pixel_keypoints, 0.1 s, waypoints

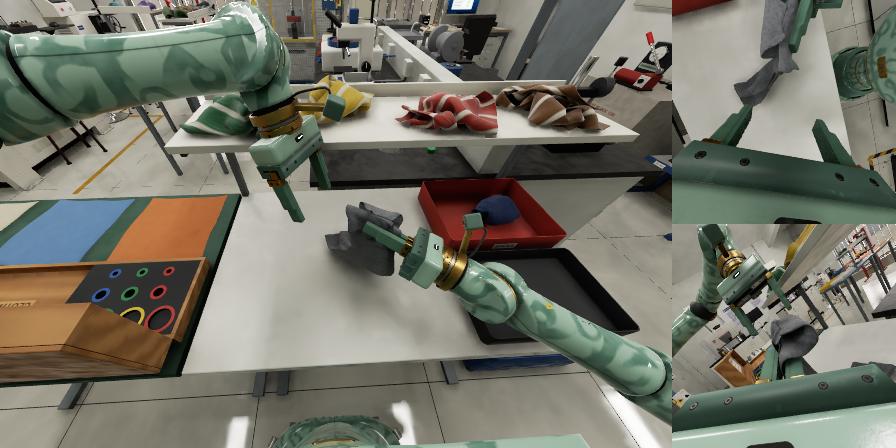R 64 7 399, -85 -47 24, 42 -32 85, 5. L -43 -46 395, 28 74 61, -44 66 -61, 85. Base. Head -3 48. Camera 505, 0 -67 -74

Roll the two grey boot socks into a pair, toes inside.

R599556500535503503535505498 L446359499458488499488435500 B500501500 E499500
